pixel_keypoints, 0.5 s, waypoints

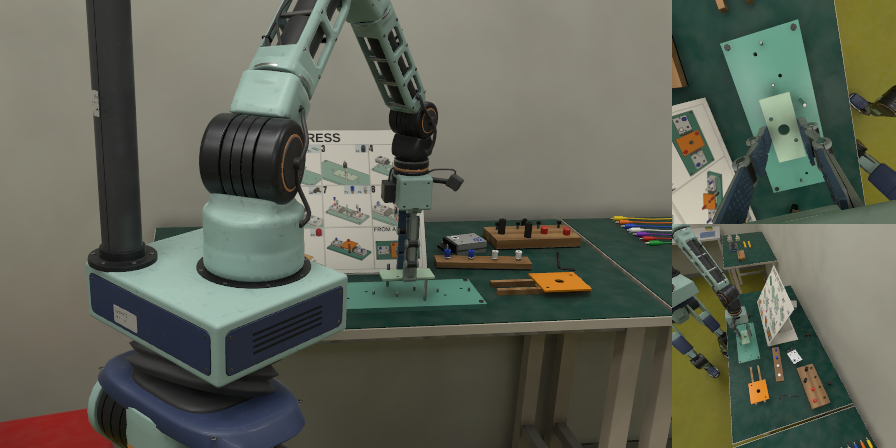R 133 77 1567, -2 95 33, 15 32 -93, 41. Base. Camera 649, 3 -94 -33

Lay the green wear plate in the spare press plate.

R572478502566561499572576506
